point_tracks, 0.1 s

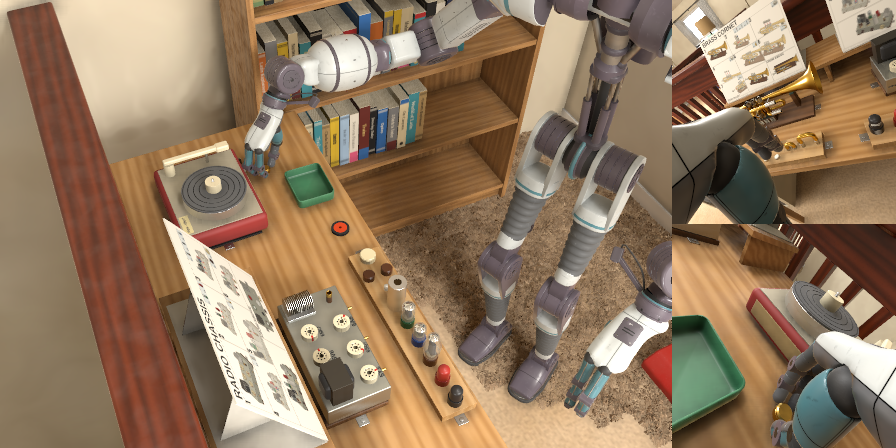R -186 -154 1983, 0 66 75, -61 59 -52, 20, tips 21 38 151, 33 77 153, 9 79 153. L 469 276 1343, 0 66 75, 68 -55 48, 119, tips 21 14 152, 30 -130 154, 6 -130 154. Base. Camera 1404, 0 -66 -75
0: (262.0, 131.5, 1.892)
1: (270.0, 161.2, 1.993)
2: (260.2, 169.4, 1.972)
3: (0.021, 0.038, 0.151)
4: (0.033, 0.077, 0.153)
5: (0.009, 0.079, 0.153)
10: (613.1, 339.7, 1.253)
11: (613.9, 351.5, 1.376)
12: (574.7, 401.7, 1.309)
13: (0.021, 0.014, 0.152)
14: (0.030, -0.130, 0.154)
15: (0.006, -0.130, 0.154)
base: (0.000, 0.000, 0.000)

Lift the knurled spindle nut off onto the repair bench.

0: (261.7, 133.2, 1.897)
1: (274.4, 159.0, 2.007)
2: (255.3, 174.9, 1.967)
3: (0.022, 0.017, 0.154)
4: (0.033, 0.097, 0.155)
5: (0.009, 0.096, 0.154)
10: (612.3, 339.7, 1.253)
11: (613.3, 351.5, 1.376)
12: (573.9, 401.7, 1.309)
